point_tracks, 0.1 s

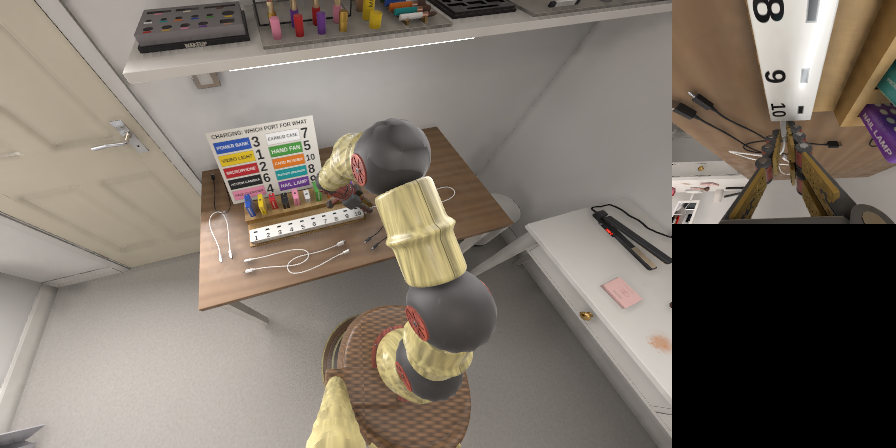R 135 -67 940, 58 26 77, -28 -83 49, 9. Base. Camera 828, 0 -51 -86
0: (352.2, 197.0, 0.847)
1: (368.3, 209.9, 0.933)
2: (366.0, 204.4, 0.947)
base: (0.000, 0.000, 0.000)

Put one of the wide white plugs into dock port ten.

0: (355.9, 194.3, 0.840)
1: (368.2, 209.6, 0.932)
2: (365.9, 204.3, 0.946)
base: (0.000, 0.000, 0.001)
